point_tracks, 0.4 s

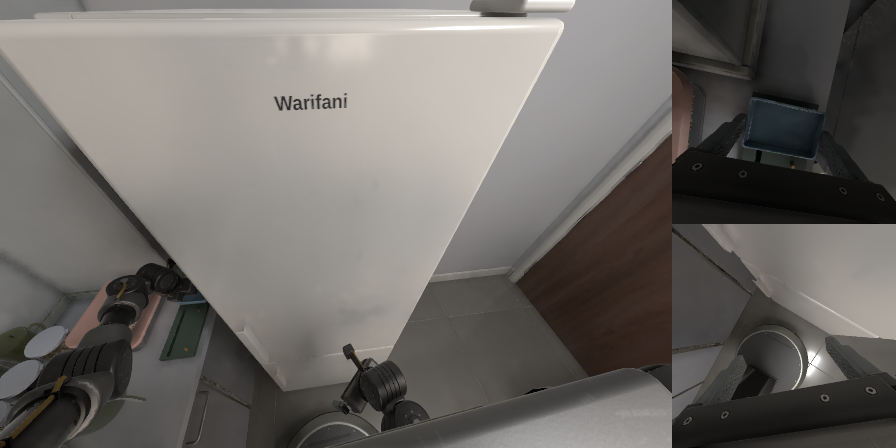R 40 457 640, -30 55 78, 63 -50 60, 110. L -537 262 841, -3 50 87, 100 -6 7, 99. Base. Camera 976, 0 -72 -70
0: (365.8, 383.1, 0.547)
1: (334.6, 405.4, 0.601)
2: (361.5, 363.1, 0.679)
10: (172.9, 284.4, 0.737)
11: (208.4, 291.5, 0.845)
12: (175.2, 294.2, 0.836)
base: (0.000, 0.000, 0.000)

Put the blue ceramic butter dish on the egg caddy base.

0: (365.9, 383.5, 0.546)
1: (334.6, 405.8, 0.601)
2: (361.6, 363.3, 0.678)
10: (160.9, 297.4, 0.674)
11: (200.9, 305.5, 0.775)
12: (174.4, 293.2, 0.795)
